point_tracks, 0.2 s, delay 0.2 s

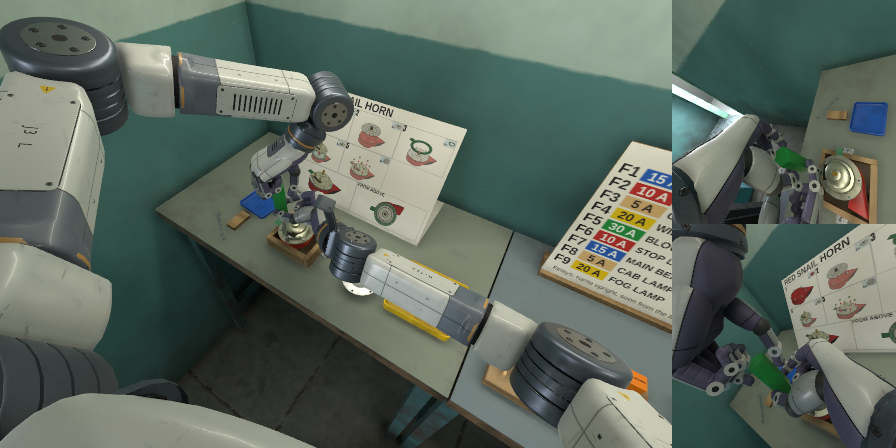R -113 -37 682, -89 -4 45, 35 -69 63, 11, tips 15 27 124, 16 64 125, 7 43 71, -10 40 62, -21 40 56. L -120 -64 648, 0 67 74, 99 -12 11, 24, tips 15 -20 124, 15 -74 125, 6 -43 74, -10 -40 63, -21 -39 59. Base. Head 24 48. Camera 646, 0 -67 -74
0: (331.9, 206.7, 0.628)
1: (279.3, 210.7, 0.672)
2: (285.8, 201.2, 0.692)
3: (0.015, 0.027, 0.124)
4: (0.016, 0.064, 0.125)
5: (0.007, 0.043, 0.071)
6: (-0.010, 0.040, 0.062)
7: (-0.021, 0.040, 0.056)
10: (267.4, 141.6, 0.559)
11: (287.2, 190.7, 0.651)
12: (265.6, 193.0, 0.646)
13: (0.015, -0.020, 0.124)
14: (0.015, -0.074, 0.125)
15: (0.006, -0.043, 0.074)
16: (-0.010, -0.040, 0.063)
17: (-0.021, -0.039, 0.059)
base: (0.000, 0.000, 0.000)
head: (0.420, 0.838)

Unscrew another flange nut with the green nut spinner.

0: (331.9, 206.8, 0.627)
1: (280.4, 209.0, 0.675)
2: (284.6, 202.9, 0.688)
3: (0.016, 0.038, 0.121)
4: (0.017, 0.053, 0.122)
5: (0.006, 0.043, 0.067)
6: (-0.010, 0.040, 0.058)
7: (-0.021, 0.040, 0.053)
10: (267.4, 141.3, 0.560)
11: (286.8, 193.1, 0.646)
12: (266.3, 189.8, 0.653)
14: (0.016, -0.075, 0.126)
15: (0.006, -0.044, 0.073)
16: (-0.010, -0.041, 0.066)
head: (0.418, 0.837)
